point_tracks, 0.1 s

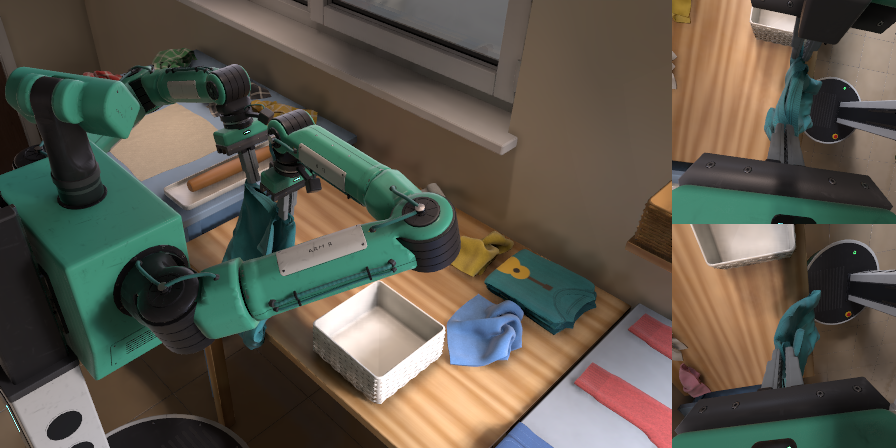R -105 -26 1383, -10 72 69, -73 42 -54, 6. L -183 -104 1444, 19 89 42, -74 41 -53, 2. Base. Camera 1114, 0 -78 -62
0: (288.3, 166.7, 1.301)
1: (290.1, 208.3, 1.390)
2: (280.5, 213.4, 1.376)
10: (238.1, 124.0, 1.394)
11: (248.0, 177.6, 1.438)
12: (256.0, 173.8, 1.450)
base: (0.000, 0.000, 0.000)

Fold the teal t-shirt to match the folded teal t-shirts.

0: (299.9, 169.6, 1.329)
1: (300.8, 210.2, 1.418)
2: (292.0, 214.9, 1.405)
10: (250.6, 127.6, 1.423)
11: (260.0, 179.9, 1.468)
12: (267.8, 176.1, 1.479)
